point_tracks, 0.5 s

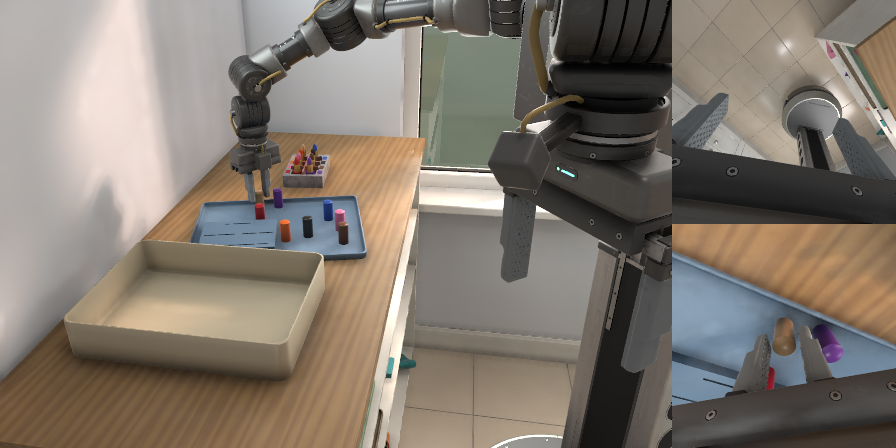R -185 -72 1490, 3 89 46, 78 -31 55, 30. L 169 57 445, 3 89 46, -43 -40 81, 110. Base. Camera 1519, -3 -89 -46
0: (253.3, 146.0, 1.435)
1: (249.1, 196.1, 1.476)
2: (266.6, 190.2, 1.503)
10: (597.7, 143.9, 0.390)
11: (510.4, 261.1, 0.498)
12: (645.7, 354.0, 0.393)
base: (0.000, 0.000, 0.000)

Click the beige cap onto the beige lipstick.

0: (253.1, 145.5, 1.435)
1: (254.1, 193.8, 1.485)
2: (261.1, 191.5, 1.495)
10: (597.7, 143.5, 0.390)
11: (510.4, 260.7, 0.498)
12: (645.7, 353.4, 0.393)
